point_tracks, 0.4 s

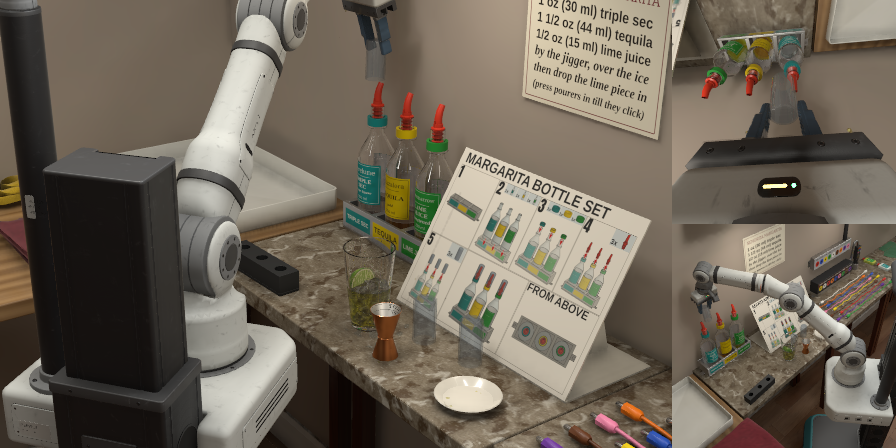R 81 -345 2054, 22 84 50, -57 -30 77, 38. Base. Camera 865, 0 -92 -38
0: (364.0, -14.8, 1.994)
1: (386.1, 47.0, 2.032)
2: (367.9, 41.7, 2.076)
base: (0.000, 0.000, 0.000)

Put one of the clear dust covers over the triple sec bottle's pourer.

0: (368.6, -3.0, 2.025)
1: (391.2, 55.5, 2.074)
2: (370.3, 50.6, 2.111)
